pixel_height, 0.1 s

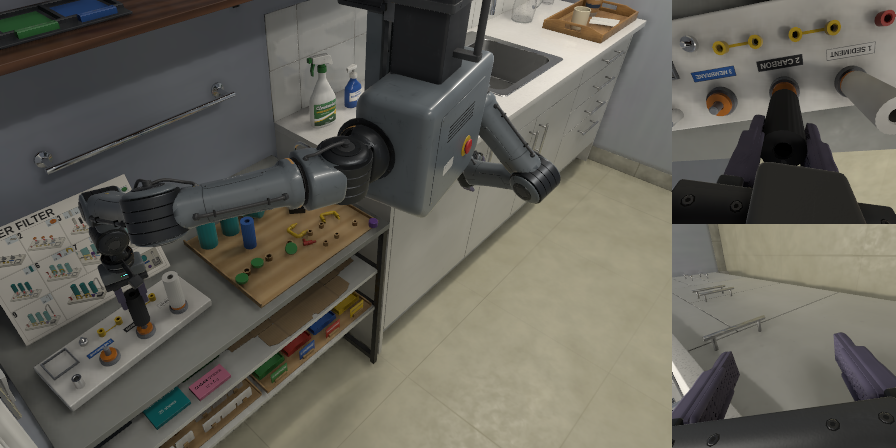R 485 1052 1494, 42 70 58, -37 71 -60, 94. L -495 962 844, 0 100 0, 86 0 51, 38. Base. Camera 1118, 0 65 76, 100 0 0

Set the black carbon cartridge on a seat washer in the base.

R474174066 L134301144500500500495 B500500500
